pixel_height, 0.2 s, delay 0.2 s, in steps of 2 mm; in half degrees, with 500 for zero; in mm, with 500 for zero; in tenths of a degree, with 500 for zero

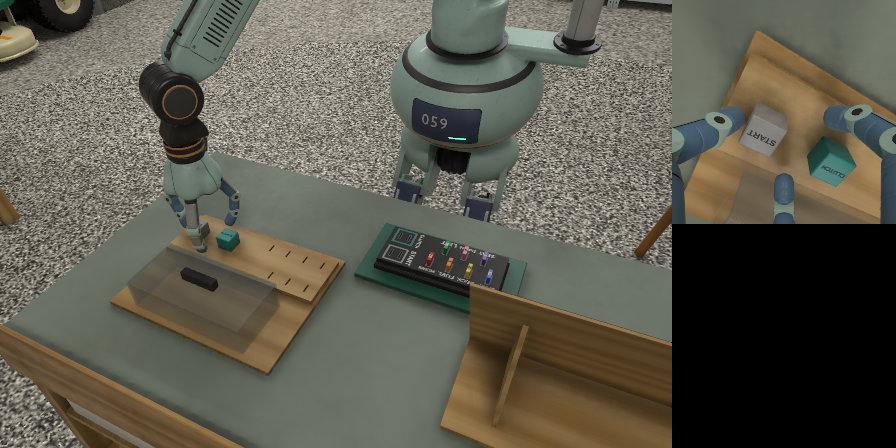R -247 561 659, -1 100 -1, 89 1 -46, 70, tips 0 -43 147, 37 21 147, -38 22 147. Base. Camera 1354, -2 65 76, 100 4 0

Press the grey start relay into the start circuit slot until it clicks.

R204227396500500500489t500505500i495498500m505497500 B500500500
